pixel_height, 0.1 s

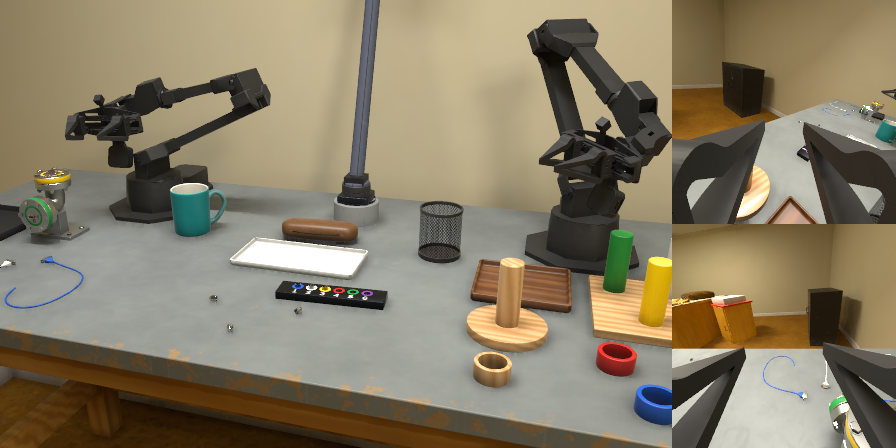R -500 293 1284, -17 12 -98, -99 2 17, 66. L 330 271 975, -92 9 -39, -40 -11 91, 33. Camera 506, 0 35 94, 100 1 0

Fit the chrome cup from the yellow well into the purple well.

R084137212500500500500 L540157250503506489488
